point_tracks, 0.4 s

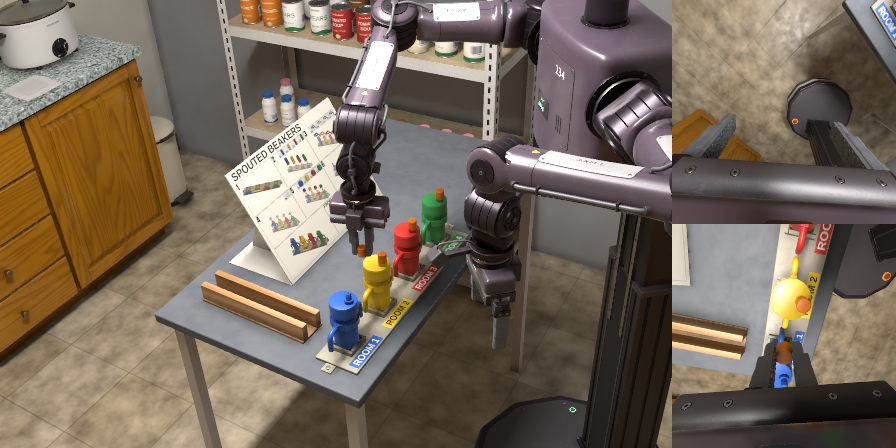R 54 50 1622, 8 81 58, 95 11 -28, 18. L 247 150 1288, 8 81 58, -13 -57 81, 110. Base. Camera 1183, -8 -81 -58
0: (357.9, 198.7, 1.552)
1: (352.5, 246.3, 1.627)
2: (370.4, 248.5, 1.617)
10: (489.7, 257.1, 1.218)
11: (476.2, 290.0, 1.341)
12: (499.5, 343.1, 1.235)
base: (0.000, 0.000, 0.000)

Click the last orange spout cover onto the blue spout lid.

0: (342.9, 225.0, 1.492)
1: (339.9, 274.0, 1.564)
2: (354.2, 275.0, 1.559)
10: (489.8, 257.4, 1.218)
11: (476.3, 290.3, 1.340)
12: (499.7, 343.4, 1.234)
